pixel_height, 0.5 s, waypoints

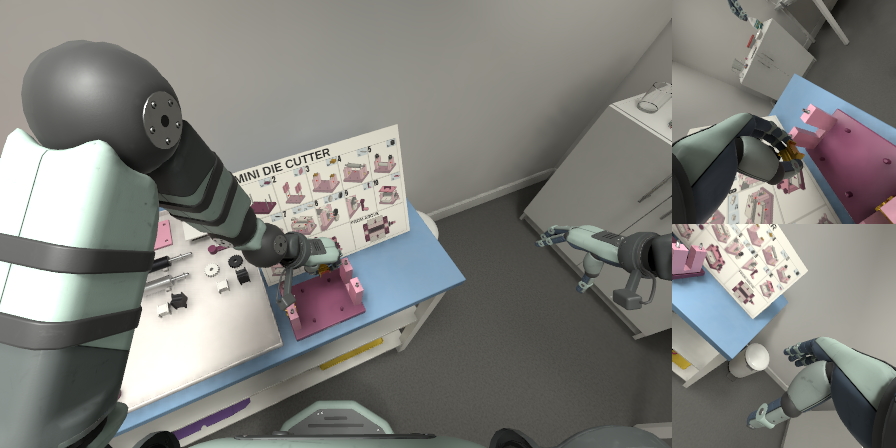R 407 503 265, 1 100 2, -35 -1 94, 81, tips 13 -10 103, 18 89 104, 4 90 105, -10 90 102. L -30 593 302, -6 99 12, -92 -1 -40, 21, tips 13 -24 104, 18 -58 105, 3 -57 105, -11 -53 102. Base. Head 0 55. Camera 742, 0 82 58, 100 0 0

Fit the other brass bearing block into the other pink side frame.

R560263240t500500500i500499500m500501499r500500500 L351267135503500501485t501490498i500507498m500505498r500499500 B500500500
